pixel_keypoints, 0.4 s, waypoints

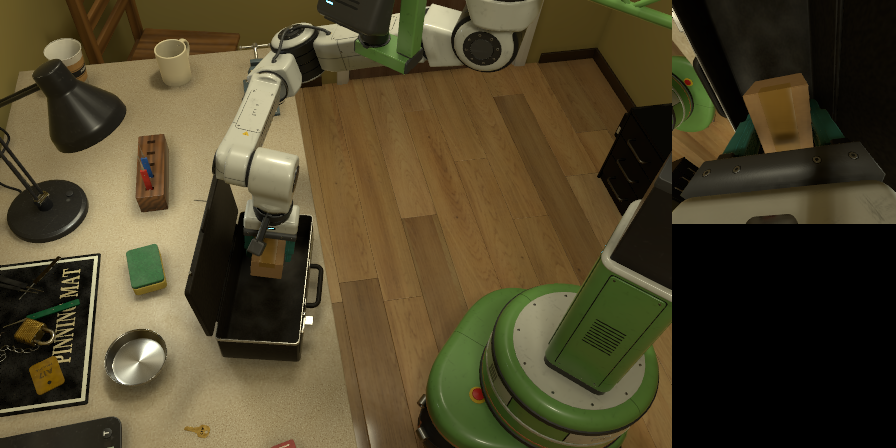R -128 51 1195, -13 59 79, -99 -13 -6, 63. Camera 1876, 0 -61 -79

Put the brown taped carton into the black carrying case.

R439510541455566538417558538
